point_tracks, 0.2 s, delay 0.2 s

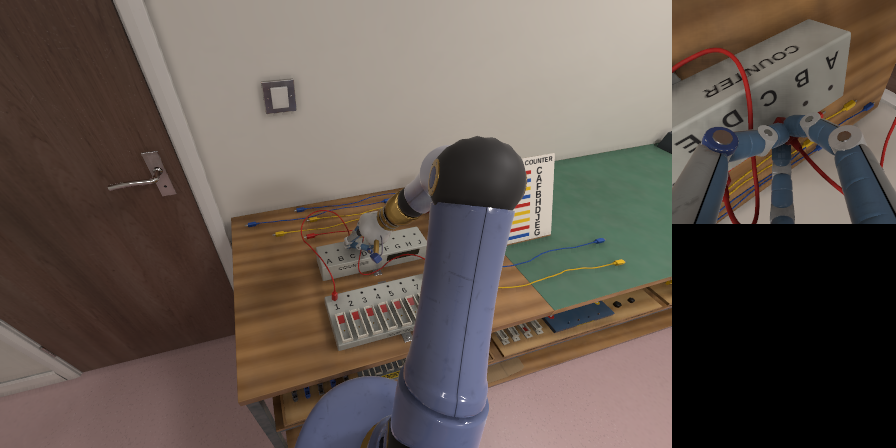R 45 55 843, -51 43 75, -69 -72 -5, 2, tips 0 -3 141, 10 3 146, -13 5 145. Base. Head -15 44. Camera 1509, 0 -72 -69
0: (377.4, 224.4, 0.753)
1: (353.9, 245.3, 0.844)
2: (348.5, 239.7, 0.842)
3: (0.000, -0.003, 0.141)
4: (0.010, 0.003, 0.146)
5: (-0.013, 0.005, 0.145)
base: (0.000, 0.000, 0.000)
head: (-0.264, 0.766)

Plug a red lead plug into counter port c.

0: (376.6, 224.1, 0.754)
1: (353.6, 245.5, 0.845)
2: (347.5, 239.2, 0.844)
3: (0.000, -0.016, 0.145)
4: (0.011, 0.007, 0.145)
5: (-0.013, 0.007, 0.144)
